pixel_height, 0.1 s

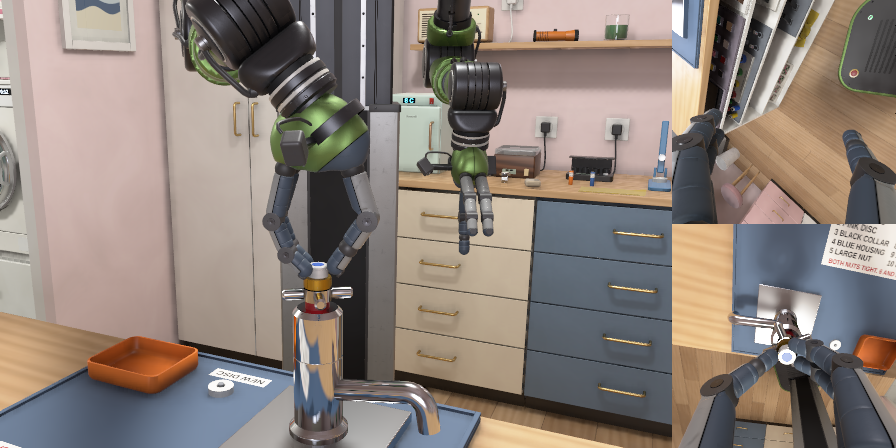R -15 173 605, 0 100 0, -99 0 17, 13, tips 0 -15 145, 12 13 147, -12 18 147. L 213 253 1008, -2 90 -44, 3 44 90, 126, tips 0 75 145, 12 -74 147, -12 -74 147. Base. Camera 375, 0 22 97, 100 0 0

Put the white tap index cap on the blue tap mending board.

R320258201500500500496t500504500i500499499m500498499 L471236121500500500500 B500500500
